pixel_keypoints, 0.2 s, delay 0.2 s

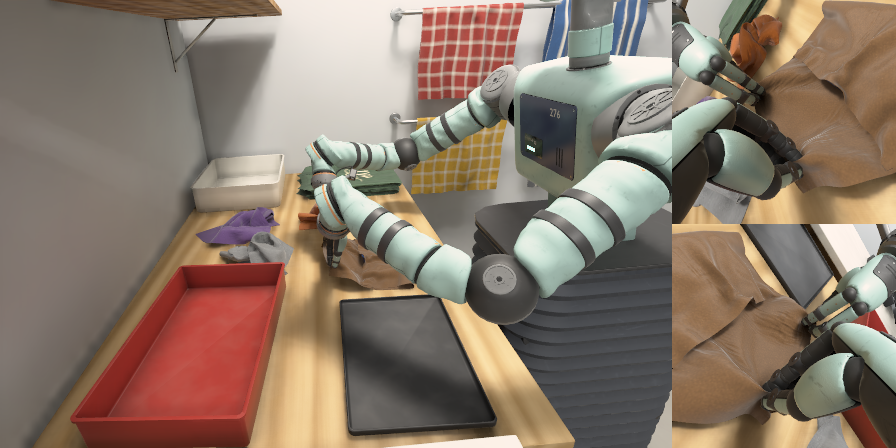R -14 29 936, -4 91 42, 12 42 -90, 0, tips 12 32 105, 18 40 105, 5 41 106. L -2 83 825, -4 91 41, 12 41 -90, 0, tips 13 -37 102, 19 -45 104, 4 -45 104. Base. Camera 1258, -5 -90 -43

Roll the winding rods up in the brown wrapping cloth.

R504433494499503493500507493t504529486i498482490m499490494 L510464491505546491503540491t502480490i497513494m500505498 B500500500
